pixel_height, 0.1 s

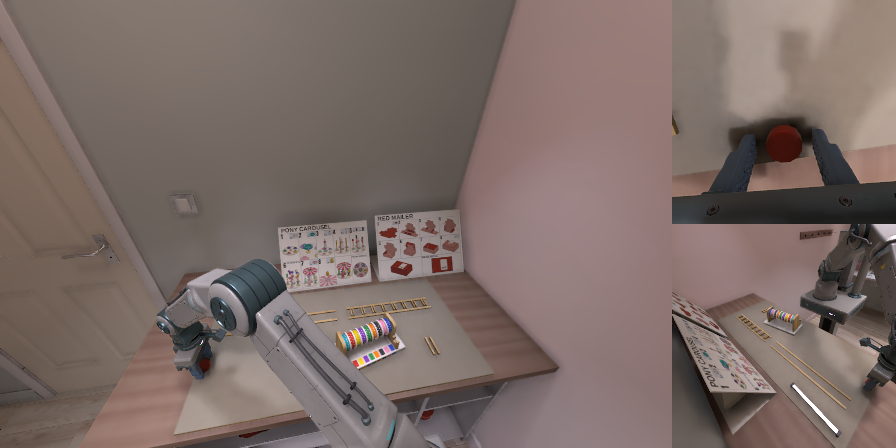R -402 711 377, 0 100 0, 8 0 -100, 52. Base. Camera 740, 0 50 87, 100 0 0

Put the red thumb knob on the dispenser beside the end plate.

R203363028500500500477 B500500500
